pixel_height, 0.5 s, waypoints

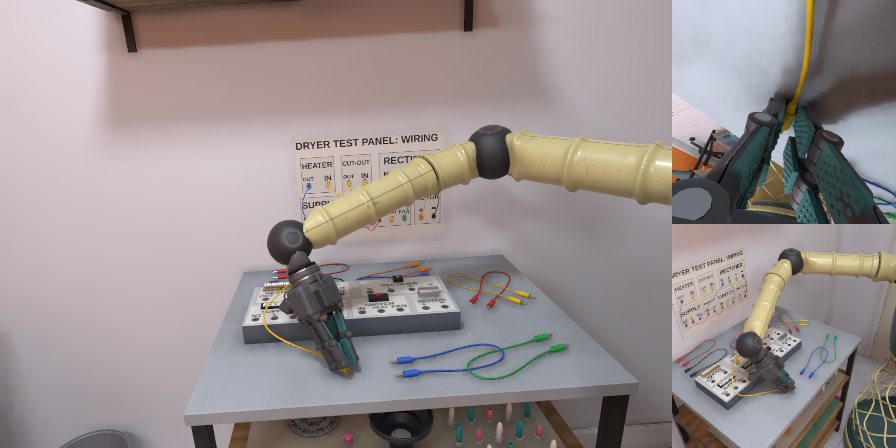R -19 470 682, 37 84 -40, 73 0 68, 12. Camera 499, -2 30 95, 100 6 0

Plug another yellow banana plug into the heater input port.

R339349044499500500488
